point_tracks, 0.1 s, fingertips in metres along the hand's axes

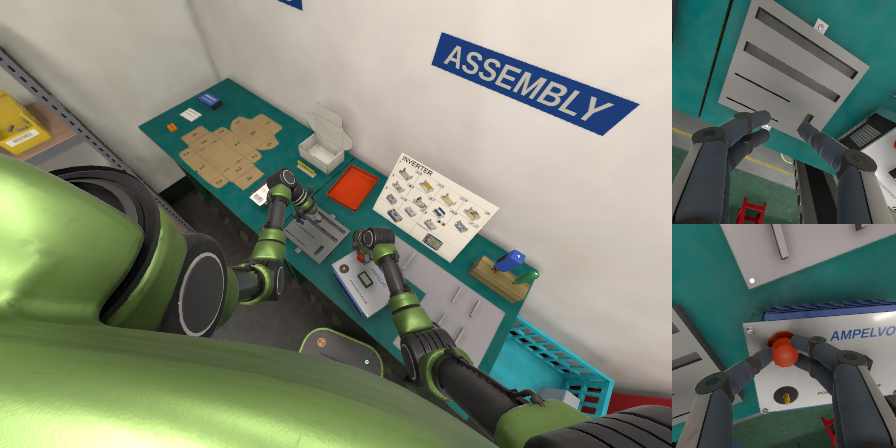R 104 127 988, 4 57 82, 57 66 -49, 18, tips 0 -19 145, 12 16 146, -12 16 146. L -111 -11 998, 1 49 87, 95 27 -16, 30, tips 0 24 146, 12 -23 146, -12 -23 146. Base. Camera 1015, 0 -49 -87
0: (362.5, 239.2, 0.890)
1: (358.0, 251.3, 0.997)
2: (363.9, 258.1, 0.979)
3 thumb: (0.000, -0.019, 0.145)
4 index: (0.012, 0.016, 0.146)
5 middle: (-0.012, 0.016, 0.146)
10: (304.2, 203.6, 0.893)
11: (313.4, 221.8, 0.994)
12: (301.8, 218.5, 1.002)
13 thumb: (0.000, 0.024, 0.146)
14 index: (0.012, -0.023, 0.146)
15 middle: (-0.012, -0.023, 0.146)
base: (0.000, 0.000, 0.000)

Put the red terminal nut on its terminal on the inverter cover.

0: (363.1, 239.0, 0.891)
1: (358.6, 250.4, 1.000)
2: (363.4, 258.7, 0.978)
3 thumb: (0.000, -0.021, 0.144)
4 index: (0.012, 0.018, 0.146)
5 middle: (-0.012, 0.019, 0.146)
10: (304.3, 203.6, 0.893)
11: (313.5, 221.8, 0.994)
12: (301.9, 218.5, 1.002)
13 thumb: (0.000, 0.025, 0.145)
14 index: (0.012, -0.023, 0.147)
15 middle: (-0.012, -0.023, 0.147)
